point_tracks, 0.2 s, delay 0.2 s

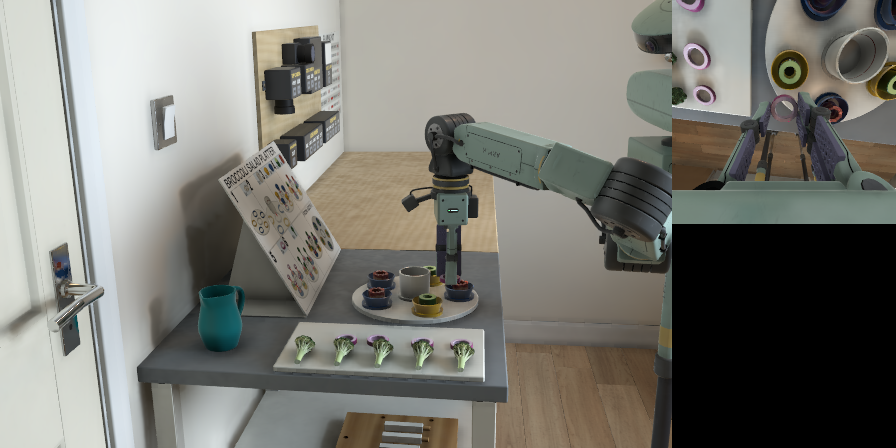R 205 83 1384, 3 97 25, 4 -25 97, 34. Base. Camera 545, -3 -96 -26
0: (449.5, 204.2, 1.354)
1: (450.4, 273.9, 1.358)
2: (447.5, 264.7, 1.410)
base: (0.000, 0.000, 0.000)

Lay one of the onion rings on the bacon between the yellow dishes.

0: (458.4, 201.0, 1.430)
1: (459.3, 266.7, 1.437)
2: (456.4, 258.5, 1.485)
